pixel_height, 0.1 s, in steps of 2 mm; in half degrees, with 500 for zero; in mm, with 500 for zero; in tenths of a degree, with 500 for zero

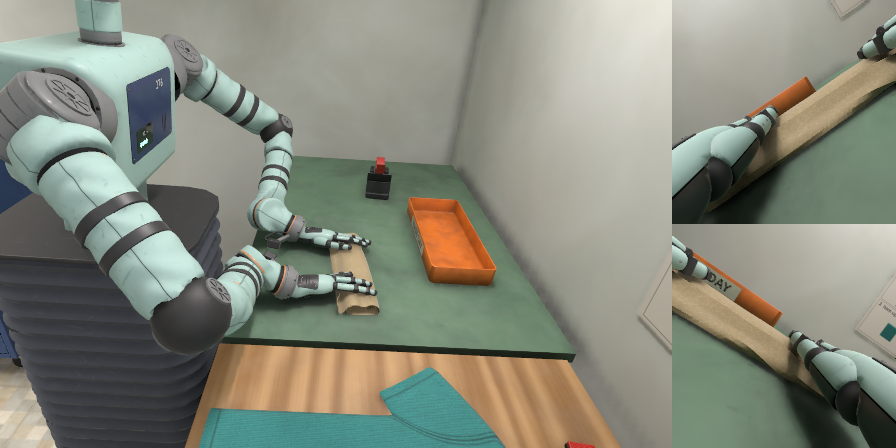R 36 567 677, 47 86 21, 88 -46 -12, 26, tips 47 87 63, 23 121 80, 4 129 86. L 38 567 820, 47 85 -22, -88 46 -11, 25, tips 47 -87 62, 22 -121 81, 4 -130 85. Base. Camera 1357, 3 49 87, 100 -6 0

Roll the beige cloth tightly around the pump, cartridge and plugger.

R350304395500500501499t500500500i500498502m500500500 L349264395500500500499t500500500i500500500m500501501 B500500500
